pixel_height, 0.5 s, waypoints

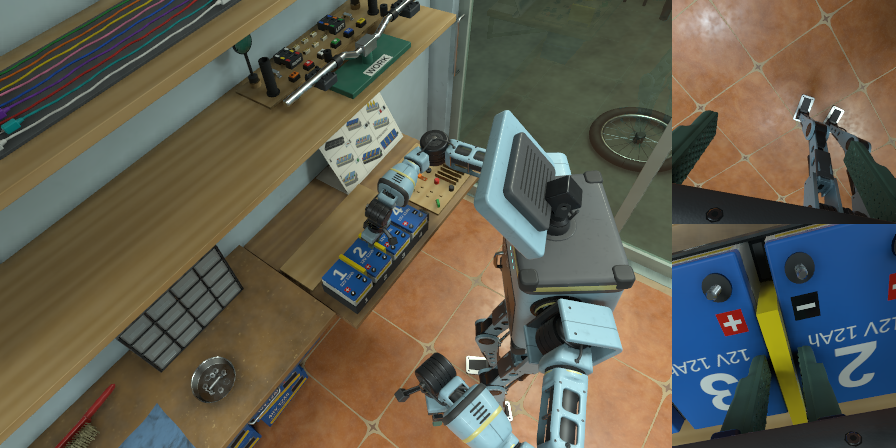R -53 1361 934, -14 98 11, -64 0 -77, 24. L 80 1245 341, 0 100 0, -5 0 100, 104. Base. Camera 1474, -11 79 60, 99 14 0

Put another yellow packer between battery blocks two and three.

R378229153499500500512 L432399229500501501500 B500500500
